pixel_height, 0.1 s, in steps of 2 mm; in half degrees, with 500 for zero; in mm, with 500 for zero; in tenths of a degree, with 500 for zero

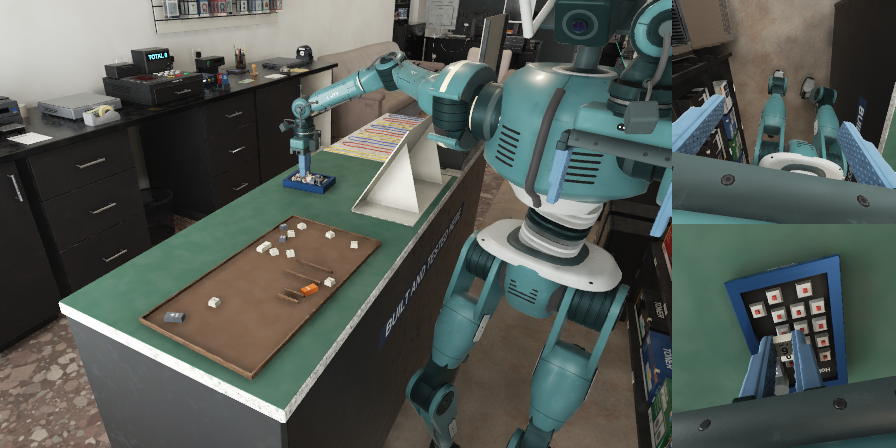R -90 535 1349, 0 100 0, 39 0 92, 17. L 340 238 495, 0 100 0, -72 0 70, 110. Base. Camera 1440, 1 48 88, 100 -2 0

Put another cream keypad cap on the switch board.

R303173447500500500492 L603207601 B500500500
